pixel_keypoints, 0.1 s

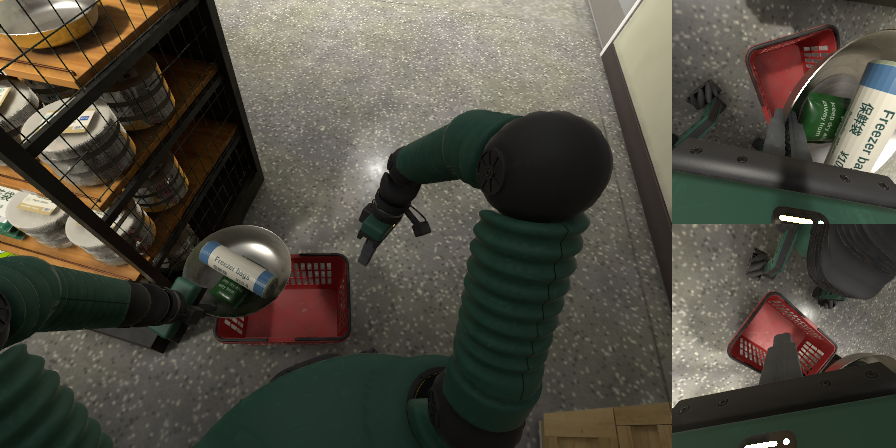R 67 80 754, -24 70 68, -54 48 -69, 0. L -297 200 765, 14 28 95, 45 -87 19, 3. Base. Head -20 57. Camera 1262, 0 -54 -84

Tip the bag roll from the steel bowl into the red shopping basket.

R540498538525549527522556525 L362624567389623557386632558 B500500500
